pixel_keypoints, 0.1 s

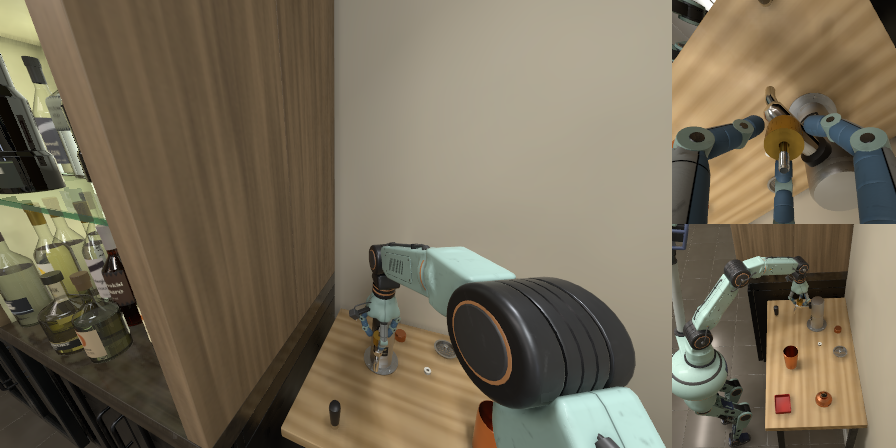R 125 322 641, 0 94 34, 6 -34 94, 43, tips 0 -29 147, 25 15 147, -26 14 146. Camera 727, 0 -94 -34

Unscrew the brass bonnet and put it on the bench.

R545614500539676512546656489t500500500i500500500m501500500
